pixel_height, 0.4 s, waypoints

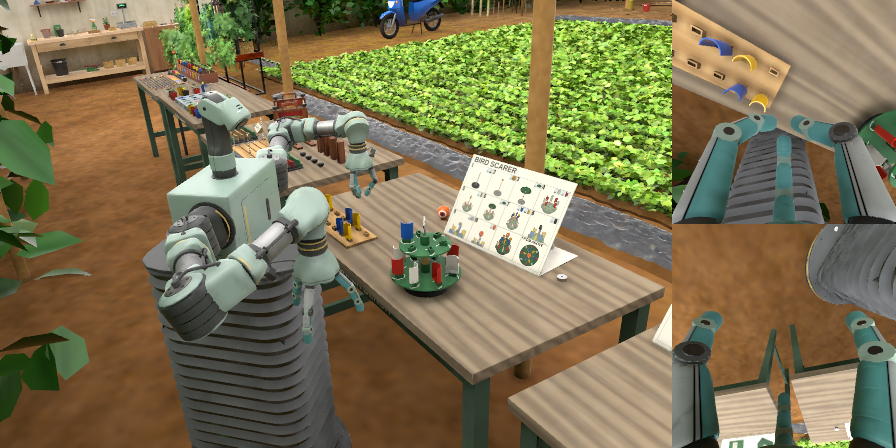R -89 664 998, 1 100 0, 30 0 95, 142, tips 0 -82 147, 71 41 147, -71 41 147. L 23 739 1835, 1 100 -1, 100 -1 -9, 19, tips 0 17 146, 16 -9 146, -15 -9 146. Base. Camera 942, -4 42 91, 100 9 0

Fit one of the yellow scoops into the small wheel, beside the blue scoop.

R320313278500500500500 L347187176499443500501t500500500i500500500m500500500 B500500500
